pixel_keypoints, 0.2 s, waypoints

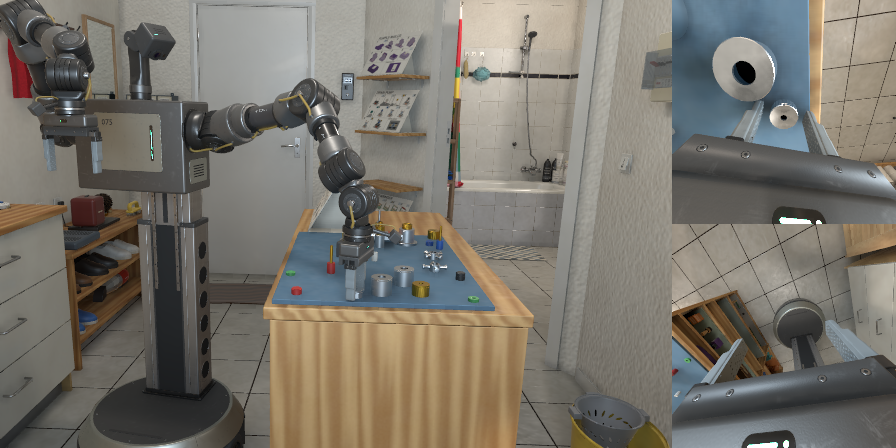R -615 -134 1249, -3 98 21, -98 -7 19, 110. L 45 153 1222, -3 98 21, -36 19 -91, 56. Base. Camera 1292, 3 -98 -21

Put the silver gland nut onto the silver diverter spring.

R235336500 L520522500516601514522593486 B500500500
